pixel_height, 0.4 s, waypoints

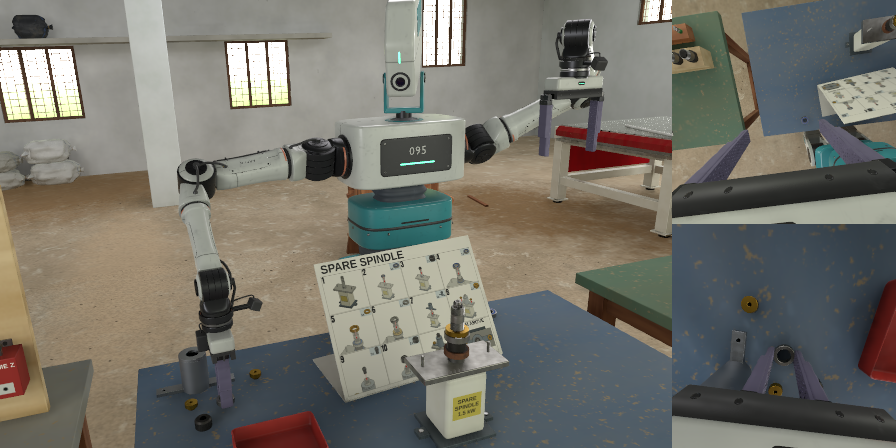R -264 673 984, 0 100 0, 34 0 -94, 36. L 548 212 1263, 0 100 0, -94 0 -33, 128. Base. Camera 689, -1 29 96, 100 4 0

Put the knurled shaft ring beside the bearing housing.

R225395014500500500515 L567148478 B500500500
